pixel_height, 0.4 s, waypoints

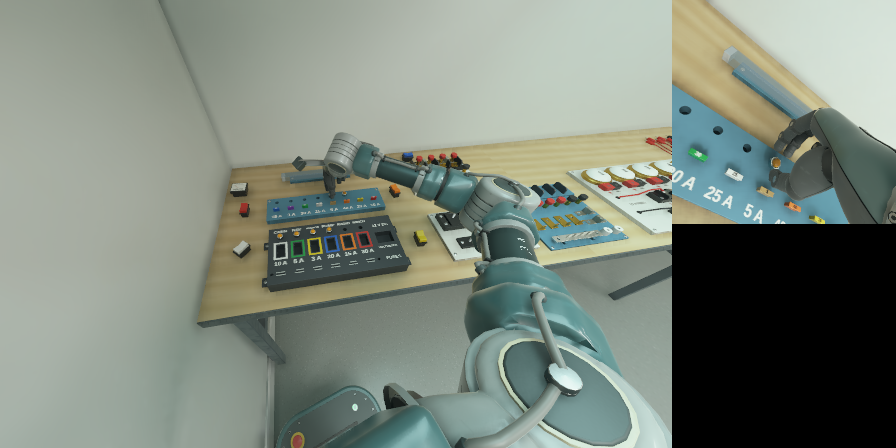R -17 472 551, 0 100 0, -17 0 99, 22, tips 15 29 124, 24 65 125, 6 65 125, -10 40 66, -22 39 60. Base. Camera 515, 0 75 66, 100 0 0

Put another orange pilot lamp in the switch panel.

R330192031500500500501t500500500i500500500m500501500r500500499l500500500
